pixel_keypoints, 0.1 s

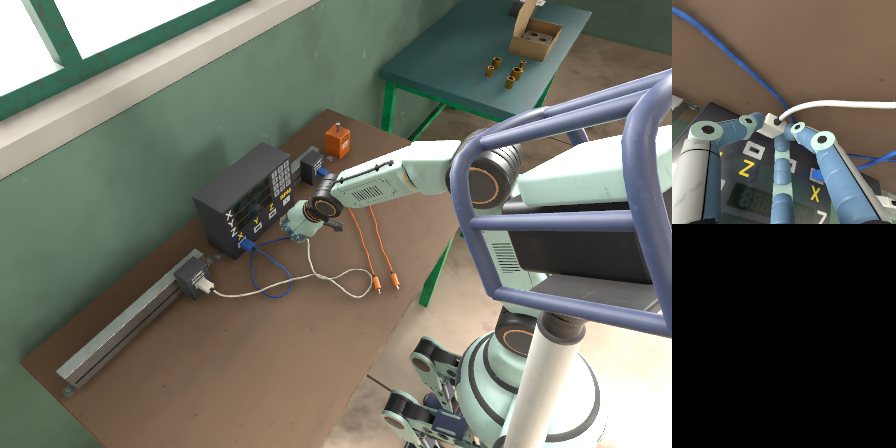R -122 19 1108, -45 32 83, -56 63 -54, 11, tips 0 -32 145, 2 2 145, -7 1 147. Base. Camera 885, 1 -65 -76

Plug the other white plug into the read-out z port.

R470485506459498511447516501t500527489i470482470m537481466 B500500500
